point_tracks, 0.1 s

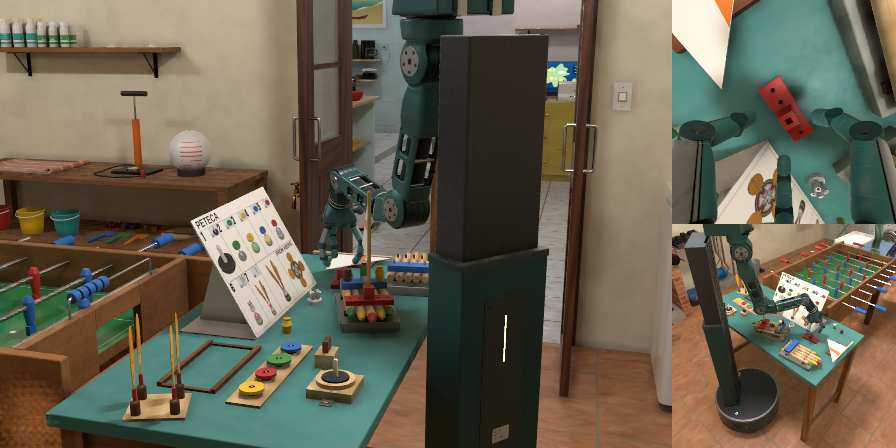R 9 92 2171, 2 97 23, 28 22 -93, 72, tips 0 -44 152, 38 22 153, -39 22 152. Base. Camera 668, -1 -97 -23
0: (337.4, 213.8, 2.143)
1: (333.4, 252.4, 2.214)
2: (343.0, 261.3, 2.128)
3: (0.000, -0.044, 0.152)
4: (0.038, 0.022, 0.153)
5: (-0.039, 0.022, 0.152)
base: (0.000, 0.000, 0.000)

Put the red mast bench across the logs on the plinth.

0: (336.1, 217.4, 2.146)
1: (331.1, 255.9, 2.217)
2: (341.6, 264.8, 2.131)
3: (0.000, -0.045, 0.153)
5: (-0.038, 0.023, 0.152)
